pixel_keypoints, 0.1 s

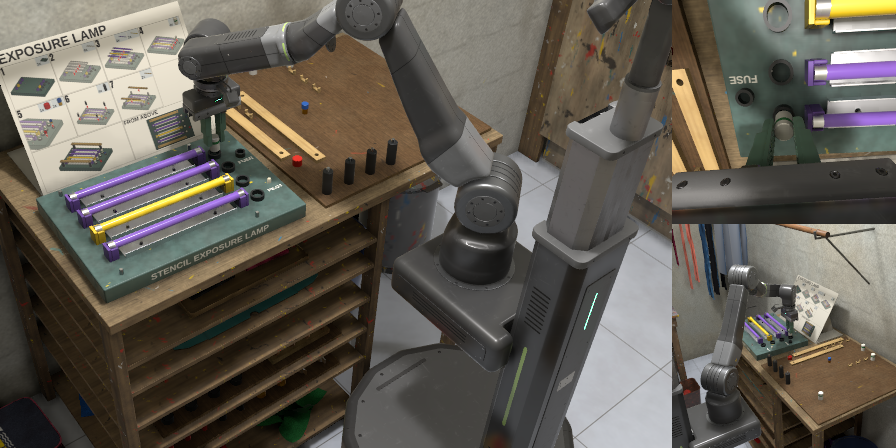R -256 -181 1793, -5 75 66, -78 38 -50, 20. Base. Camera 1135, 5 -76 -65

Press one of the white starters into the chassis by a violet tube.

R376297501383367498375372503 B500500500
